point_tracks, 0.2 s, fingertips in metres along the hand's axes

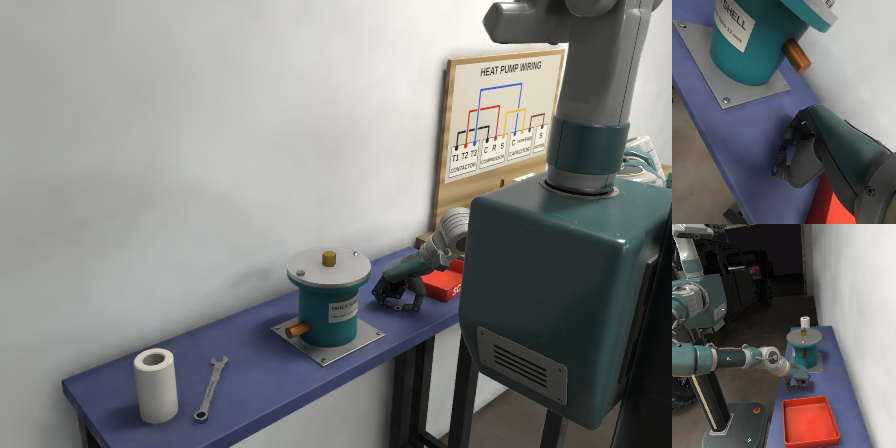R 128 180 1230, -6 92 39, -95 -17 27, 10, tips 18 29 107, 18 65 108, 6 43 71, -10 41 62, -21 40 56. Camera 1407, 2 -93 -38
0: (401.7, 257.6, 1.183)
1: (403.0, 310.6, 1.226)
2: (388.9, 307.5, 1.234)
3 thumb: (0.018, 0.029, 0.107)
4 index: (0.018, 0.065, 0.108)
5 middle: (0.006, 0.043, 0.071)
6 ring: (-0.010, 0.041, 0.062)
7 little: (-0.021, 0.040, 0.056)

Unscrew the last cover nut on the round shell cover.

0: (401.5, 255.8, 1.181)
1: (402.9, 308.9, 1.224)
2: (388.7, 305.8, 1.232)
5 middle: (0.006, 0.043, 0.074)
6 ring: (-0.010, 0.041, 0.064)
7 little: (-0.022, 0.040, 0.058)
